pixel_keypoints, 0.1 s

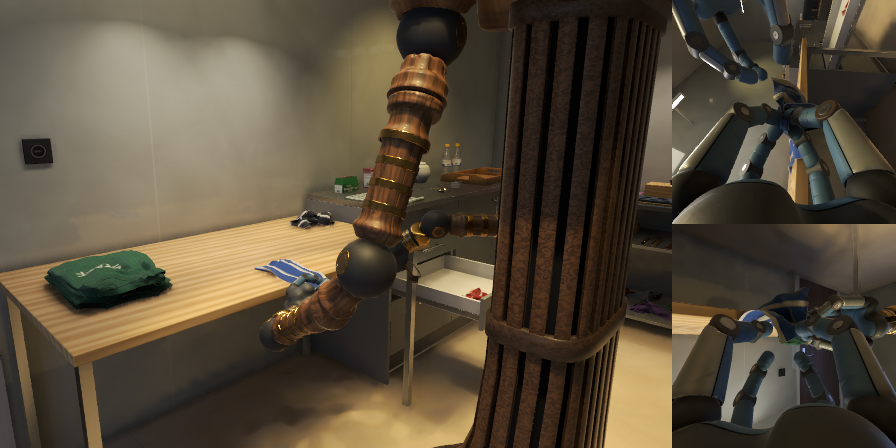R 54 143 1423, -80 50 33, -56 -44 -70, 52, tips 0 -36 178, 35 0 178, 0 36 178, -35 0 179. L -35 183 1406, 40 -31 86, 70 71 -7, 4, tips 0 13 174, 12 -2 173, 1 -11 171, -10 5 171. Base. Camera 1319, 0 -98 -22

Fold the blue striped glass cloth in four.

R547543502519577500508566505t500500501i500500501m500500501r500500501 L469618500489593500486588499t500479485i471502477m499527479r526495480
